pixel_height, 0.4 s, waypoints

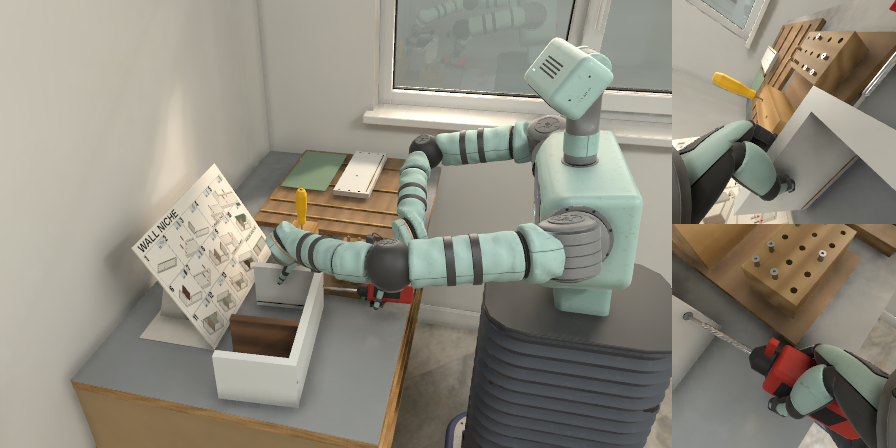R 80 872 1038, -43 66 -62, 10 72 69, 11, tips 9 25 105, 23 54 101, 4 43 92. L -138 825 1093, -24 97 4, -8 2 -100, 11, tips 2 -23 103, 19 -46 105, 5 -47 106. Base. Camera 912, -1 52 85, 100 2 0

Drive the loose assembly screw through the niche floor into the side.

R372303043497500500490t510533488i494482493m501486490 L288276086499501500489t516458476i496520489m499523485 B500500500
